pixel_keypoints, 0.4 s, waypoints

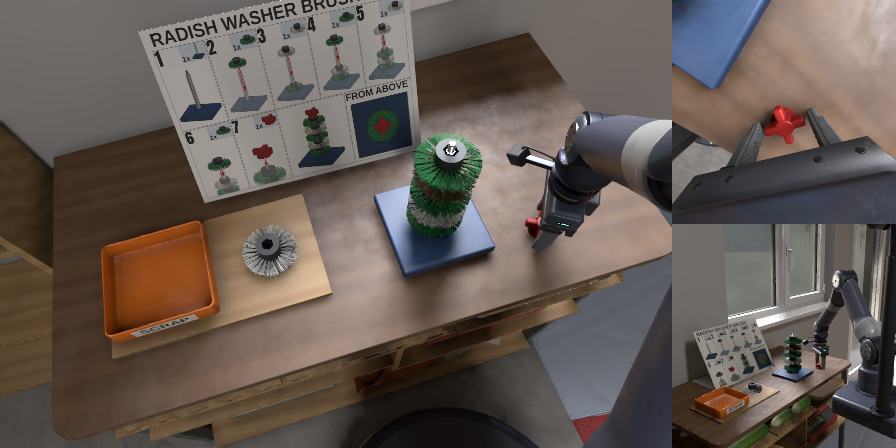R 347 1 766, 7 46 88, 30 -86 42, 65. Base. Camera 718, -6 -46 -88

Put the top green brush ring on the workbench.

R768334267713453304743391301 B500500500
